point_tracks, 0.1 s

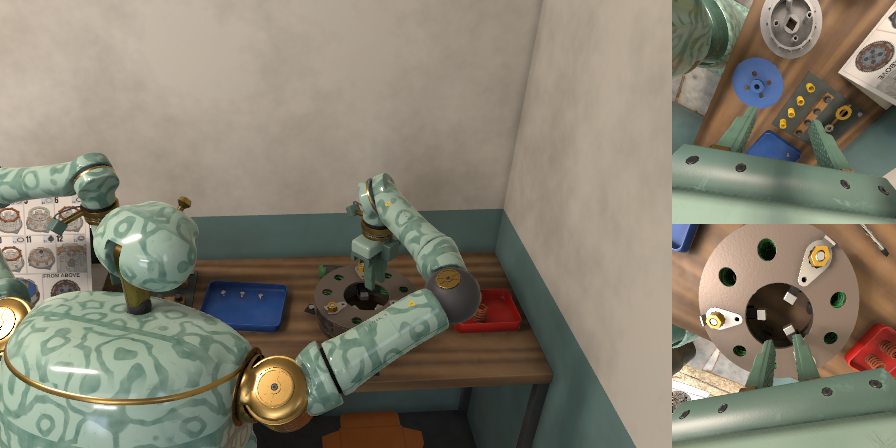R 83 119 1360, -1 84 55, 67 -40 63, 24. L -448 87 1285, -1 83 55, -41 -51 76, 66. Base. Camera 991, 2 -84 -55
0: (376.6, 232.3, 1.294)
1: (367.4, 283.7, 1.346)
2: (380.3, 274.2, 1.373)
10: (101.4, 216.3, 1.219)
11: (109.5, 254.7, 1.318)
12: (115.9, 278.7, 1.253)
base: (0.000, 0.000, 0.000)

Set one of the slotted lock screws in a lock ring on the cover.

0: (347.0, 226.4, 1.315)
1: (338.0, 275.7, 1.371)
2: (353.0, 268.9, 1.392)
10: (101.3, 216.3, 1.219)
11: (109.4, 254.7, 1.318)
12: (115.8, 278.7, 1.252)
